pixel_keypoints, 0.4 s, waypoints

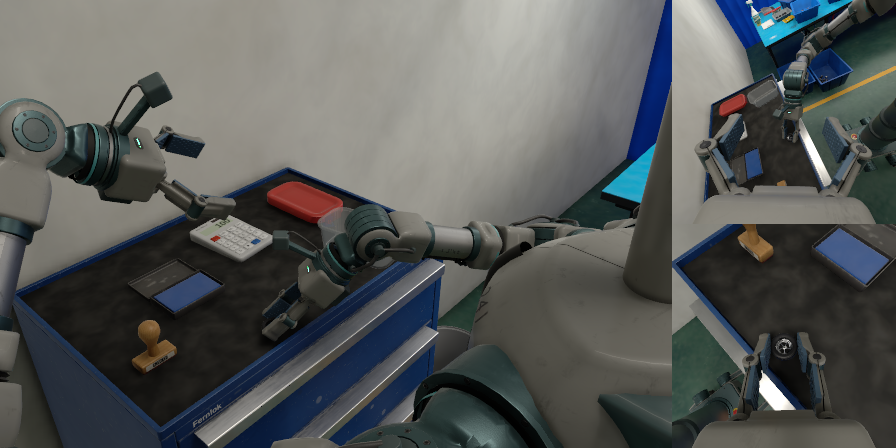R -99 155 983, -69 65 31, -10 -51 86, 34. L -145 -55 735, 70 10 70, 44 71 -55, 96. Base. Camera 1621, -1 -86 -51

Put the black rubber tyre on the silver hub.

R494584510439656521438644491 L284403501395480501363384501 B500500500
